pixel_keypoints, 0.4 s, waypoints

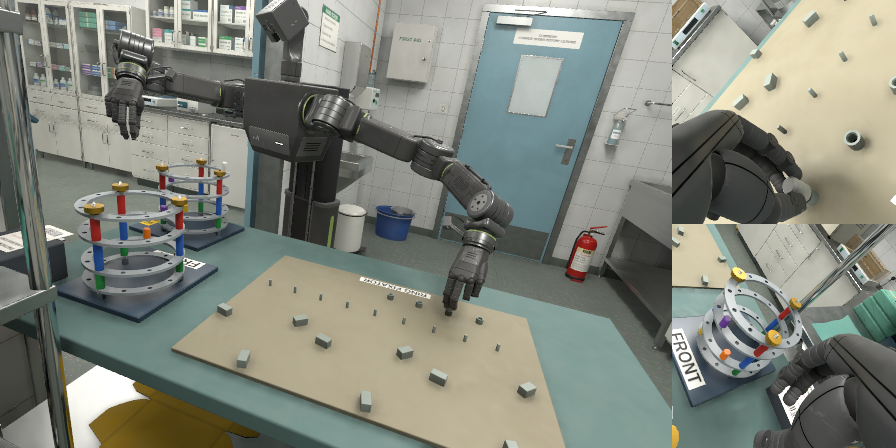R -453 -203 839, -13 94 33, 19 35 -92, 30, tips 13 18 105, 20 61 105, 5 61 105, -8 34 55, -18 33 50. L 232 156 752, -13 94 32, 50 -22 84, 7, tips 12 -30 104, 20 -50 105, 5 -48 104, -8 -35 49, -18 -34 44. Base. Camera 400, 13 -94 -33

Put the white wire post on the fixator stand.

R295278500301361504293365496t500500500i500500500m500500500r500500499l500500500 L618494470605578468602583475t501493498i499505498m500502499r499499499l500499500 B500500500
